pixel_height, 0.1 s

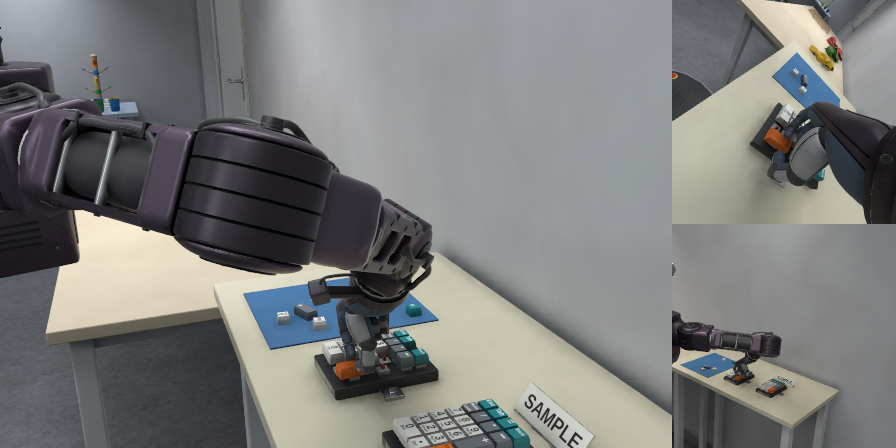R 11 394 731, 2 100 -5, -29 6 96, 13, tips 15 22 91, 14 57 92, 6 37 54, -9 35 47, -18 35 43. Base. Camera 428, -1 29 96, 100 4 0

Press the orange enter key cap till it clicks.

R361374027497500499499t500500500i500499499m500500505r500498506l500499504 B500500500
